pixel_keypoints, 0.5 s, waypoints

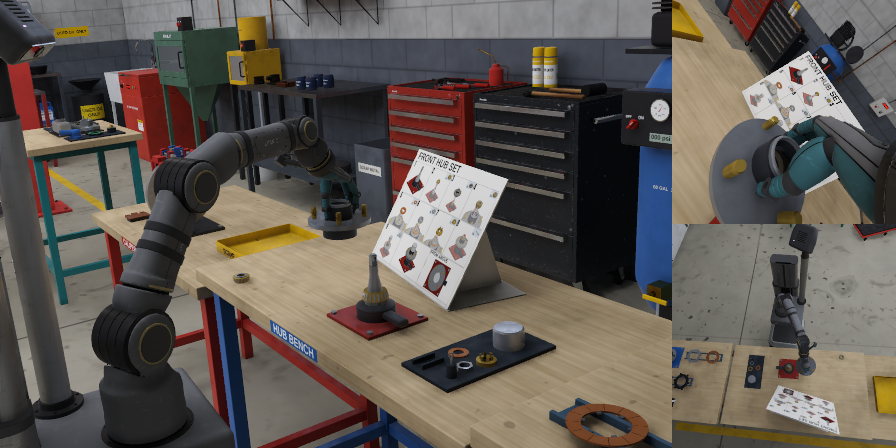R 8 -28 1632, 8 96 28, 72 -25 64, 50, tips 13 5 105, 19 68 106, 3 68 106. Base. Camera 639, -7 -96 -28

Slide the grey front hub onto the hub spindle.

R530397433523488439545480429t502533494i498476494m500487497 B500500500
